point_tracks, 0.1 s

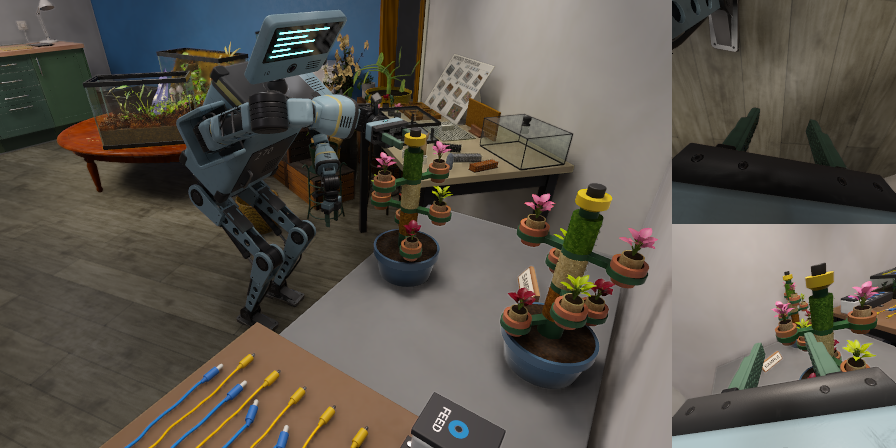R 191 -214 1069, 51 48 -71, -86 26 -44, 55. L -20 -13 2014, 2 86 50, 53 -43 73, 64. Base. Camera 1373, -2 -86 -50
0: (380.7, 127.0, 1.154)
1: (418.7, 139.0, 1.085)
2: (396.4, 144.0, 1.053)
10: (330.4, 198.6, 1.954)
11: (335.4, 216.8, 2.045)
12: (326.3, 224.1, 1.983)
base: (0.000, 0.000, 0.000)

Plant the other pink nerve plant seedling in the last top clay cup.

0: (373.4, 120.9, 1.179)
1: (410.0, 132.4, 1.109)
2: (387.9, 137.1, 1.077)
10: (330.4, 198.7, 1.954)
11: (335.3, 216.8, 2.044)
12: (326.3, 224.1, 1.983)
